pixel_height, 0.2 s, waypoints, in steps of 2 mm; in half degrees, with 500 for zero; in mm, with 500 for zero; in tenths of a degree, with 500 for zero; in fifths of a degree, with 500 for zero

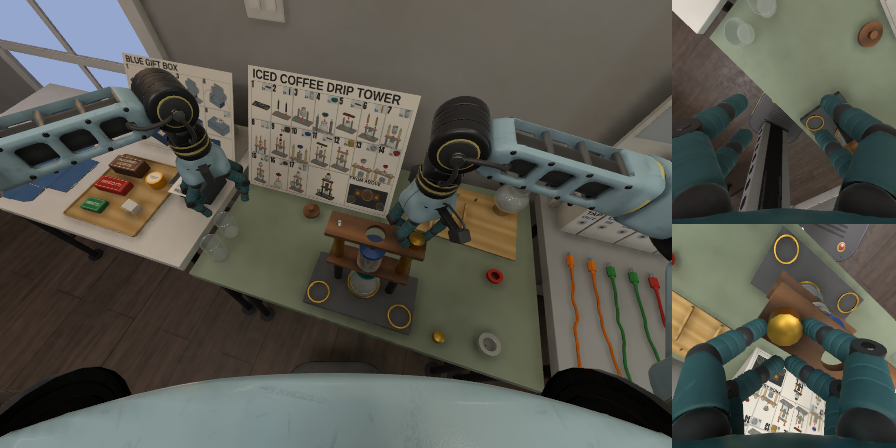R 145 431 253, 0 100 0, -94 0 -33, 28, tips 19 -21 131, 19 23 131, -19 8 127, -19 -7 126. L -238 444 341, 0 100 0, 87 0 50, 62, tips 19 39 131, 19 -39 131, -19 -39 131, -19 39 131. Base. Head 0 58. Camera 1496, 0 85 53, 100 0 0

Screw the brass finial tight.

R408233532500439500511t500493500i500504500m500514503r500486503 L222197526500500500501t500500500i500500500m500500500r500500500 B500500500 E499499
